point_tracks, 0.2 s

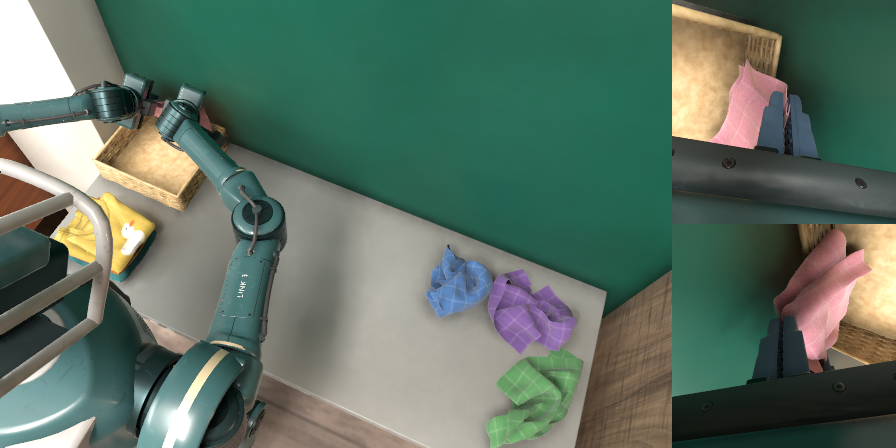R -322 -263 1238, -9 -34 94, -39 88 28, 2. L -430 -291 1284, 9 -26 96, 37 -89 -28, 4. Base. Camera 1911, 5 -48 -88
0: (183.1, 114.1, 1.125)
1: (193.4, 101.4, 1.235)
2: (190.3, 110.6, 1.241)
10: (127.6, 101.2, 1.169)
11: (152.0, 93.6, 1.281)
12: (149.2, 103.4, 1.288)
base: (0.000, 0.000, 0.000)

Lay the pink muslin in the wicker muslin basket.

0: (179.7, 118.8, 1.121)
1: (190.2, 108.0, 1.233)
2: (187.3, 116.4, 1.237)
10: (125.3, 105.8, 1.169)
11: (150.1, 99.5, 1.283)
12: (146.9, 110.0, 1.289)
